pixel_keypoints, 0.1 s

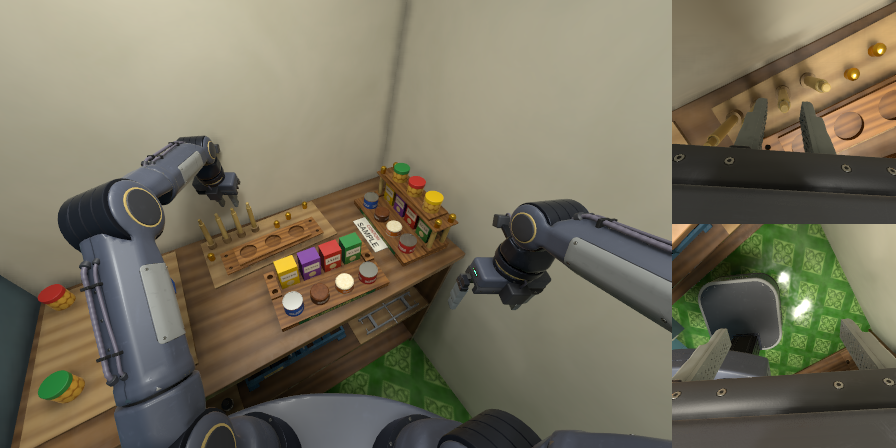R 292 155 533, 0 69 72, 100 1 -1, 110. L -333 -67 839, 0 48 88, 100 1 -1, 32. Base. Head 1 46. Camera 726, 0 -69 -73

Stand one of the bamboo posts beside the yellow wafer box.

R674564500613615500678616500 L377431501 B500500500
